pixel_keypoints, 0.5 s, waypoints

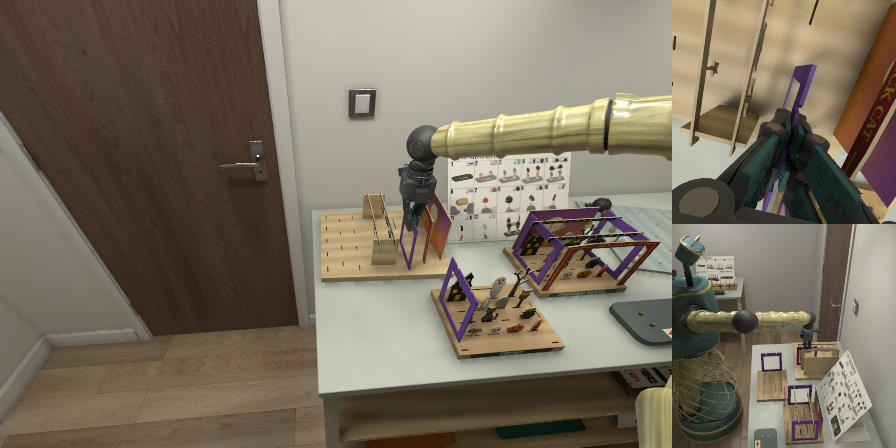R 212 -7 850, 0 79 61, 100 -3 4, 2. Base. Camera 673, 0 -79 -61

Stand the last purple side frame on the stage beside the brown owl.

R581431486571487488576487487 B500500500
